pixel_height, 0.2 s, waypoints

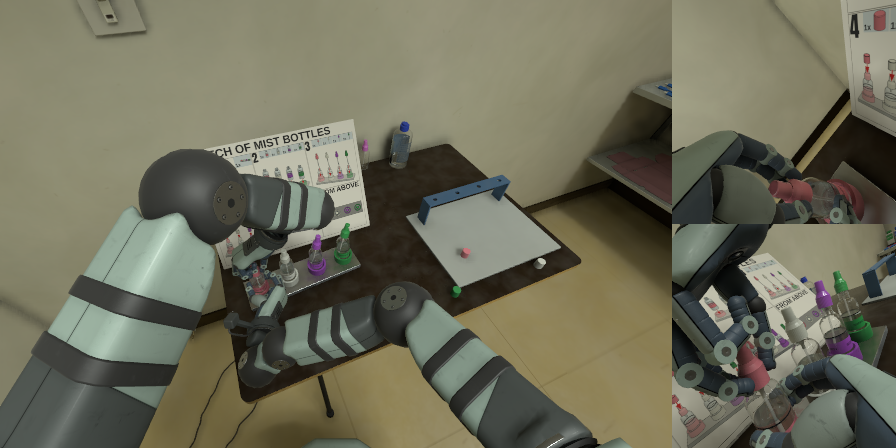R -181 605 362, -64 24 73, 75 0 66, 26, tips 13 19 104, 20 58 105, 5 59 105, -8 37 46. L -179 557 361, 0 100 1, 95 0 32, 14, tips 13 -25 104, 20 -52 105, 5 -51 105, -8 -34 53. Base. Head 0 48. Camera 661, 0 75 67, 100 0 0

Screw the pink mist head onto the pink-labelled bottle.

R257280056500500500485t501525492i499490497m500489496r500500500 L253269104500530500486t501483495i498510497m500508496r500500498 B500500500
